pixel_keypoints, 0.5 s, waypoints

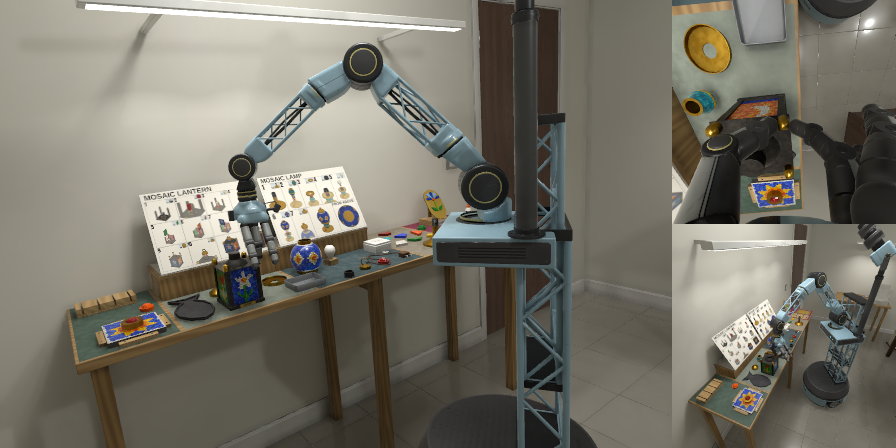R -252 99 1391, 10 98 17, 43 11 -90, 14, tips 0 -20 176, 30 107 170, 0 16 178, -30 111 168. Base. Camera 502, -9 -98 -20

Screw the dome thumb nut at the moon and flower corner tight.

R417488504422544495417546505t500505498i500496502m500494498r500495503 B500500500
